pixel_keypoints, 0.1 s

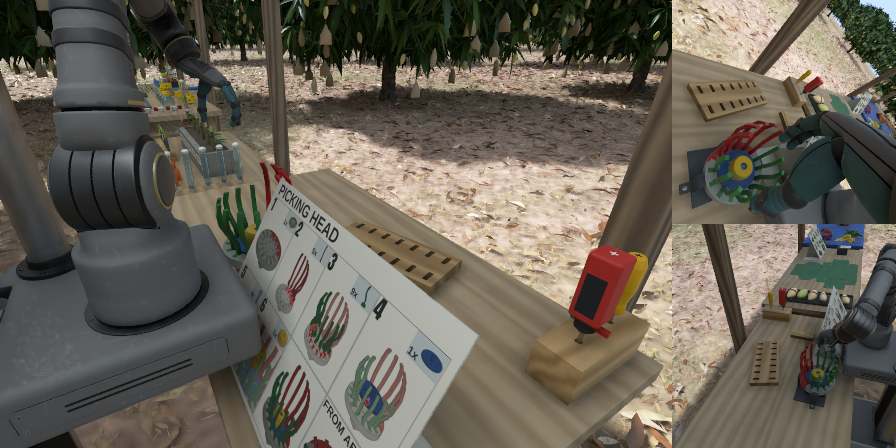R -234 -211 729, 0 89 46, 91 19 -37, 65, tips 13 0 104, 20 78 105, 5 78 105. Base. Camera 479, 0 -89 -46

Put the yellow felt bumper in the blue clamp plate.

done
